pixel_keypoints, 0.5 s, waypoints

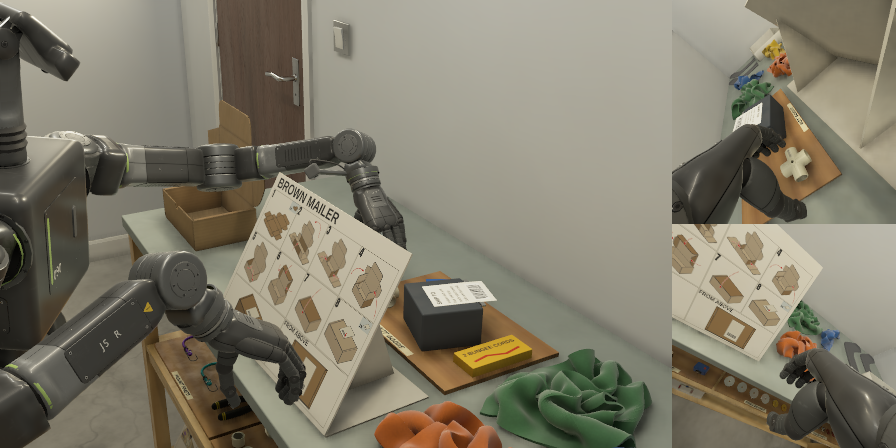R -103 223 1046, 1 92 40, 93 -16 34, 50, tips 15 14 124, 21 79 125, 4 79 126, -13 80 122, -27 82 109. L 70 69 1530, 1 92 39, -44 -35 83, 82, tips 15 2 125, 21 -95 125, 4 -95 125, -13 -95 121, -27 -95 107. Base. Camera 1571, -1 -92 -39

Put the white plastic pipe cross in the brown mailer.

R417632500397758500447740500t500499500i500500500m500499500r500500500l500500500 L546488485532559484558589487t500499500i500500500m500500500r500499500l499499499 B500500500
